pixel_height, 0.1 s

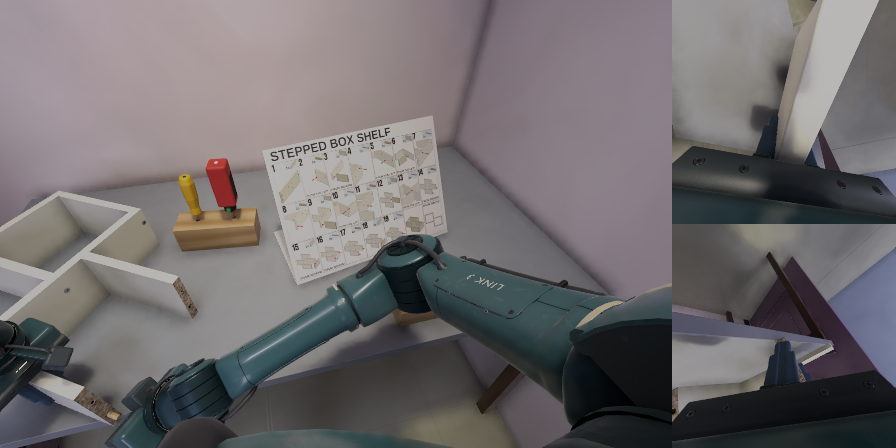R -312 542 153, -73 68 5, -28 -25 -93, 0. L -449 526 194, -6 100 3, -29 1 -96, 18. Base. Head -22 42. Camera 578, 0 67 74, 100 0 0

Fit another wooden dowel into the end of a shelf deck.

R128420036500500500501 L051388052500500500482 B500500500
